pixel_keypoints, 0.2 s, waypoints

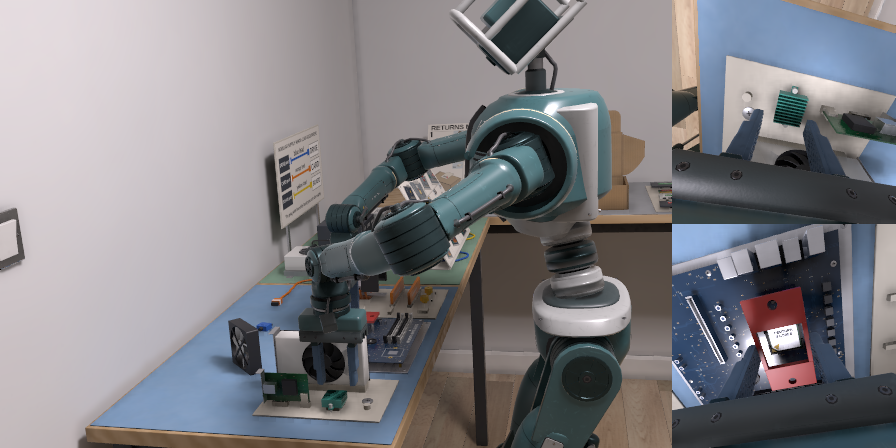R 31 192 1784, 7 97 22, 27 -23 93, 57. L 2 268 1449, 8 97 23, -96 1 28, 48. Base. Camera 638, -8 -97 -22

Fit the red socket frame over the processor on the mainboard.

R510554501510642503518626500 L495630500 B500500500
